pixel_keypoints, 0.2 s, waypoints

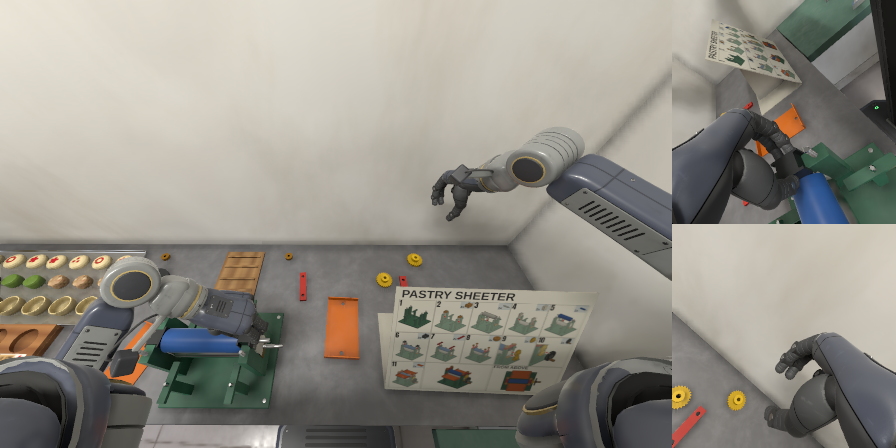R 269 -40 556, 0 67 74, -18 -73 66, 41, tips 15 19 125, 24 74 126, 6 75 126, -10 40 66, -21 39 59. L -193 238 480, 1 67 74, -100 -2 4, 22, tips 14 -28 124, 24 -65 125, 6 -65 125, -10 -43 56, -22 -41 51. Base. Head 0 48. Camera 1529, 0 -67 -75

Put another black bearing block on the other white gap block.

R627413501614490496600461505t500500500r500500500l500500500 L389635510404664508416665509t503474491i498513496m500513495r500500500l501500501 B500500500
